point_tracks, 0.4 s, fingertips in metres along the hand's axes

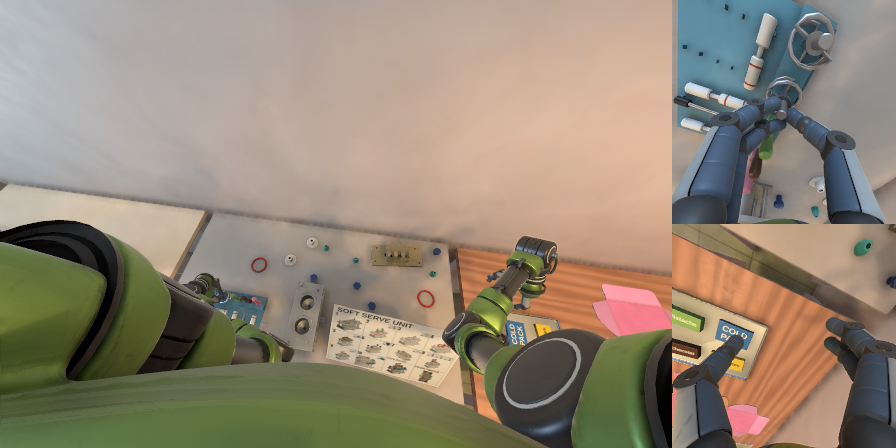R 604 247 811, 0 51 86, -35 -81 47, 90, tips 0 -55 146, 12 53 147, -12 53 147. L -473 283 909, -1 50 86, -18 -85 49, 0, tips 0 9 145, 12 -12 147, -12 -4 145. Base. Camera 1022, 0 -51 -86
0: (526.3, 282.1, 0.708)
1: (512.9, 306.4, 0.785)
2: (491.4, 277.3, 0.837)
3 thumb: (0.000, -0.055, 0.146)
4 index: (0.012, 0.053, 0.147)
5 middle: (-0.012, 0.053, 0.147)
10: (203.7, 284.8, 0.805)
11: (218.6, 290.2, 0.914)
12: (218.3, 295.1, 0.904)
13 thumb: (0.000, 0.009, 0.145)
14 index: (0.012, -0.012, 0.147)
15 middle: (-0.012, -0.004, 0.145)
base: (0.000, 0.000, 0.000)

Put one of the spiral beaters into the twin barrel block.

0: (526.4, 282.2, 0.708)
1: (512.9, 306.4, 0.785)
2: (491.5, 277.3, 0.837)
10: (194.8, 277.5, 0.743)
11: (211.5, 285.0, 0.850)
12: (210.1, 290.3, 0.840)
13 thumb: (0.000, 0.007, 0.144)
14 index: (0.012, -0.006, 0.145)
15 middle: (-0.012, -0.006, 0.146)
